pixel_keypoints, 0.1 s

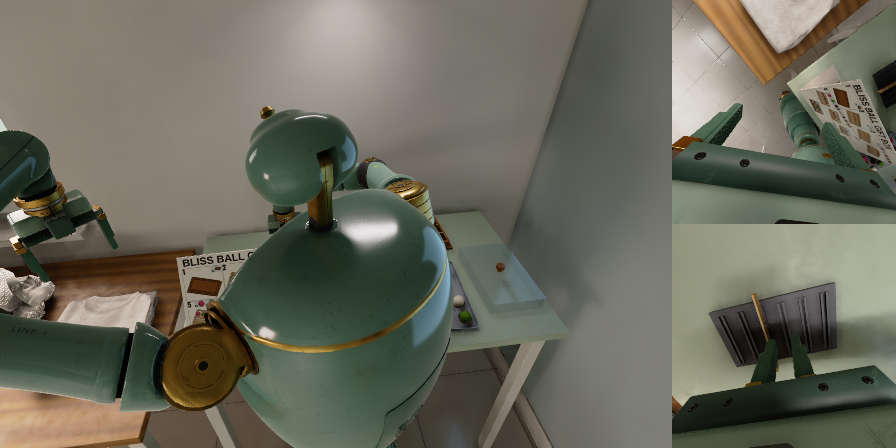R -160 72 1258, 4 80 60, 99 -11 7, 20. L -487 64 699, 3 79 61, 69 -46 56, 110. Base. Camera 891, -3 -79 -61

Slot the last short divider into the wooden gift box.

R441494501440536501451535501 L212471500279524500205576500 B500500500
